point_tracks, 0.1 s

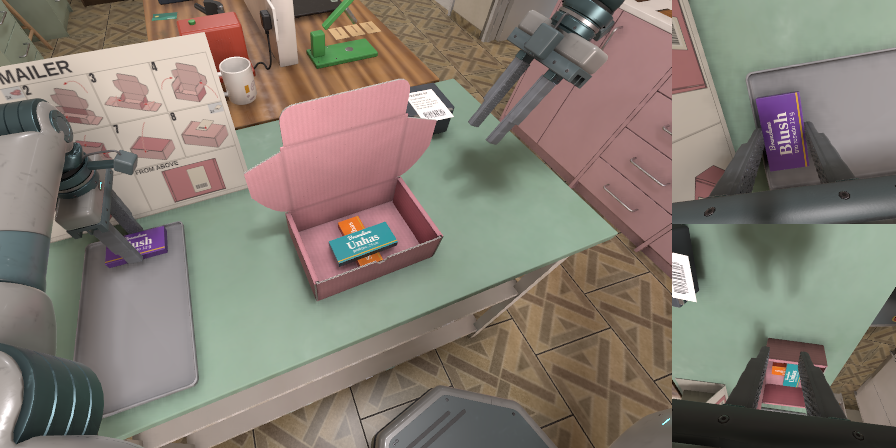R 263 -168 575, -43 66 61, 38 75 -54, 40. L -381 35 618, 0 58 82, 31 78 -55, 55. Base. Camera 552, 0 -58 -82
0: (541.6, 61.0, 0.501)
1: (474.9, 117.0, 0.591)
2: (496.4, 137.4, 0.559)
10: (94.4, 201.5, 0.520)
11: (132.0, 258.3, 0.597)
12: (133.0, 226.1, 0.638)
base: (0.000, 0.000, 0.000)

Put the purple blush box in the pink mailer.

0: (541.6, 61.0, 0.501)
1: (474.8, 117.0, 0.591)
2: (496.3, 137.4, 0.559)
10: (88.2, 194.5, 0.505)
11: (127.7, 251.4, 0.585)
12: (128.8, 222.8, 0.621)
